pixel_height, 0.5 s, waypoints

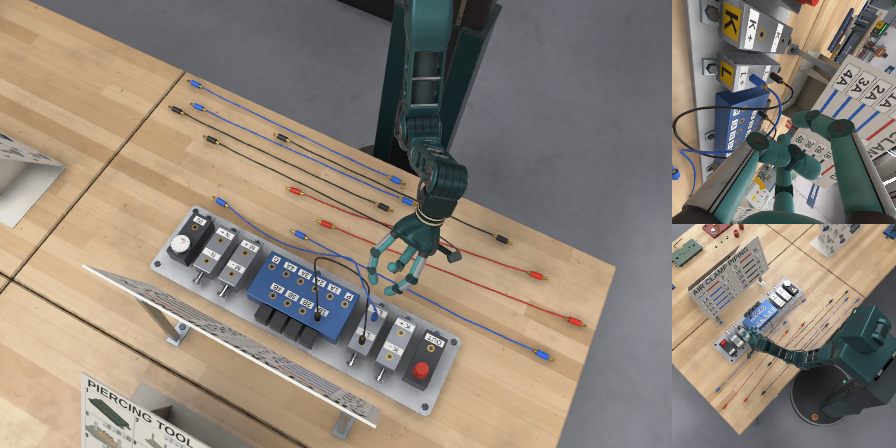R 122 1080 403, -54 48 -69, -34 -88 -35, 30, tips 0 30 106, 17 10 152, -17 10 152. Base. Camera 1233, 2 90 44, 100 -2 0

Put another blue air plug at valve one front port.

R331241176525460552499t500500500i500500500m500500500 B500500500
